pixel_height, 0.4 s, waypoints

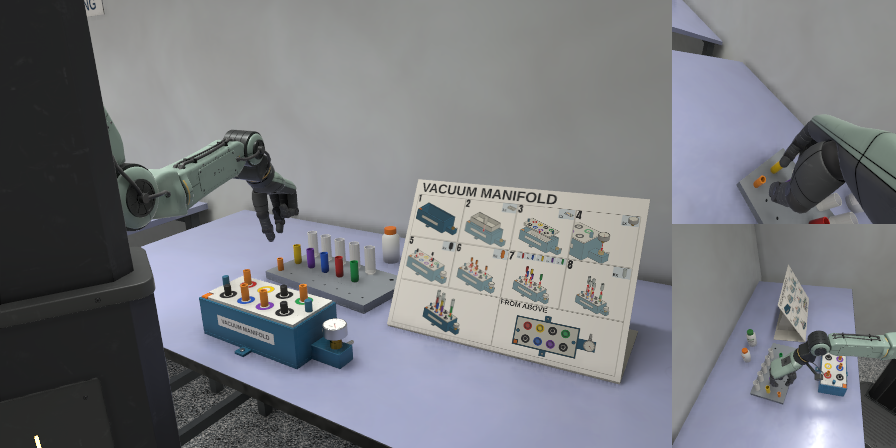R -171 416 1279, 2 100 6, 35 -6 93, 14, tips 20 33 149, 20 80 150, 8 52 90, -14 49 80. Base. Camera 545, -2 31 95, 100 6 0

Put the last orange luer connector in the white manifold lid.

R278241092501503500499t500500500i500499500m500500500r500500500 B500500500
